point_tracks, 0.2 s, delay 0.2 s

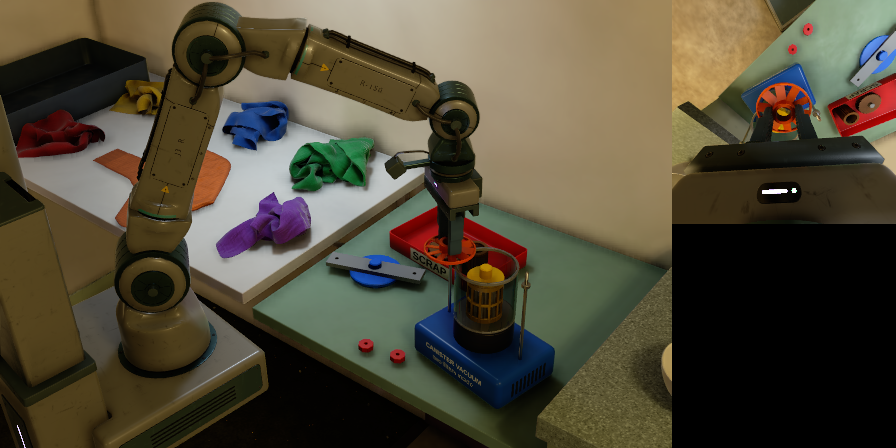R 179 25 1351, 5 84 54, -26 -51 82, 30. Base. Camera 1792, -5 -84 -54
0: (450.2, 172.6, 1.287)
1: (454.8, 247.7, 1.331)
2: (443.0, 230.9, 1.372)
base: (0.000, 0.000, 0.000)

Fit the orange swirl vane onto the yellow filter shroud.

0: (488.5, 183.3, 1.290)
1: (491.7, 257.3, 1.335)
2: (479.7, 241.4, 1.374)
